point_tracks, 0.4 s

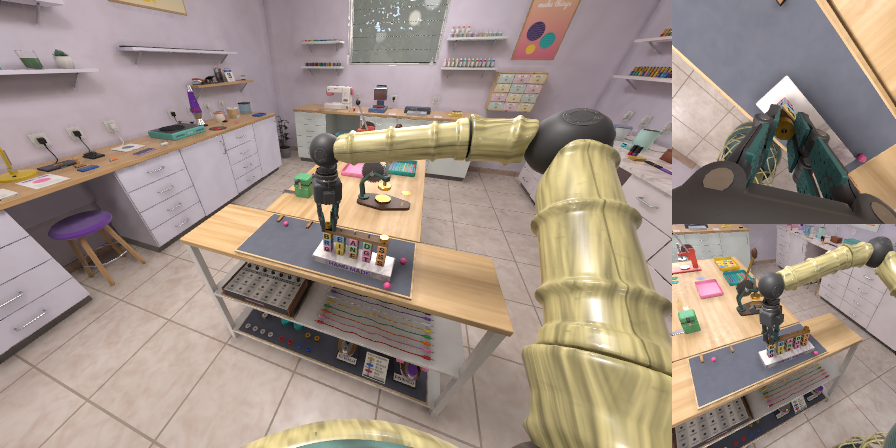R -26 -5 723, 0 81 58, 98 -11 15, 21. Base. Head -12 36. Camera 578, 0 -81 -59
0: (326.0, 187.7, 0.653)
1: (320.7, 222.1, 0.720)
2: (333.2, 220.7, 0.726)
base: (0.000, 0.000, 0.000)
head: (-0.209, 0.627)

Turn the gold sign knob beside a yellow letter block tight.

0: (326.2, 187.9, 0.653)
1: (324.0, 221.1, 0.725)
2: (330.2, 221.8, 0.722)
